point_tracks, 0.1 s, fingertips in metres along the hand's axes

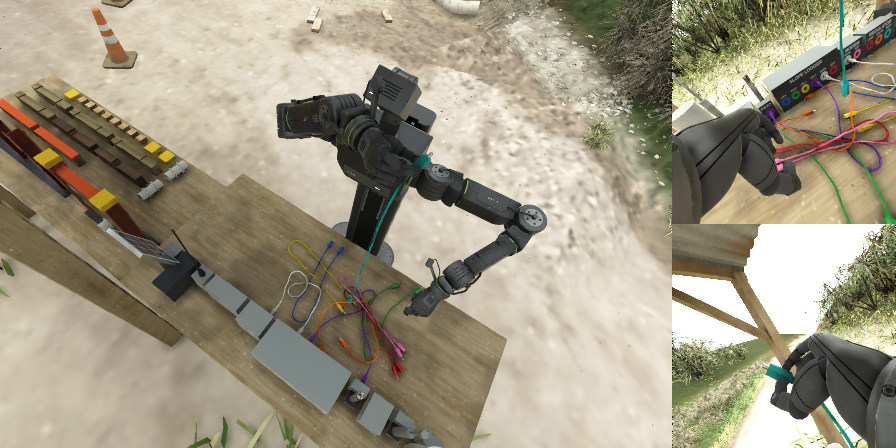R 137 -85 506, 89 45 -8, -35 54 -77, 3, tips 14 27 90, 16 49 91, 6 38 52, -9 36 47, -19 35 43. L 240 266 1054, -29 36 89, 62 -63 46, 16, tips 14 -20 90, 14 -59 91, 5 -36 62, -9 -34 56, -18 -33 50. Base. Camera 1182, 9 -52 -85
0: (353.6, 136.7, 0.516)
1: (422.5, 166.2, 0.515)
2: (420.5, 172.3, 0.497)
3 thumb: (0.014, 0.027, 0.090)
4 index: (0.016, 0.049, 0.091)
5 middle: (0.006, 0.038, 0.052)
6 ring: (-0.009, 0.036, 0.047)
7 little: (-0.019, 0.035, 0.043)
10: (427.9, 298.3, 0.947)
11: (410.8, 299.8, 1.062)
12: (405.2, 307.9, 1.046)
13 thumb: (0.014, -0.020, 0.090)
14 index: (0.014, -0.059, 0.091)
15 middle: (0.005, -0.036, 0.062)
16 ring: (-0.009, -0.034, 0.056)
17 little: (-0.018, -0.033, 0.050)
base: (0.000, 0.000, 0.000)

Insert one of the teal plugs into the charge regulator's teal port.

0: (349.4, 126.3, 0.544)
1: (414.6, 154.6, 0.541)
2: (412.8, 159.2, 0.526)
3 thumb: (0.018, 0.048, 0.077)
4 index: (0.020, 0.027, 0.074)
7 little: (-0.018, 0.035, 0.043)
10: (428.0, 298.4, 0.947)
11: (410.9, 299.8, 1.062)
12: (405.2, 308.0, 1.046)
13 thumb: (0.014, -0.019, 0.090)
14 index: (0.014, -0.060, 0.091)
16 ring: (-0.009, -0.034, 0.055)
17 little: (-0.017, -0.033, 0.049)
